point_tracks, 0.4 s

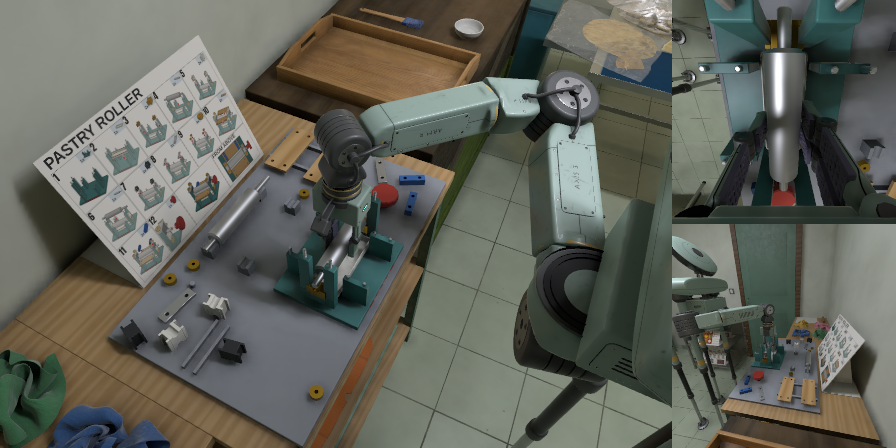R 9 34 938, 0 63 77, -88 -36 30, 35. Camera 845, 0 -63 -77
0: (340.8, 197.7, 0.845)
1: (353.7, 247.6, 0.930)
2: (326.9, 236.4, 0.946)

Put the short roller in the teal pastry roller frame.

0: (340.7, 203.8, 0.857)
1: (351.2, 251.6, 0.943)
2: (329.1, 242.3, 0.957)
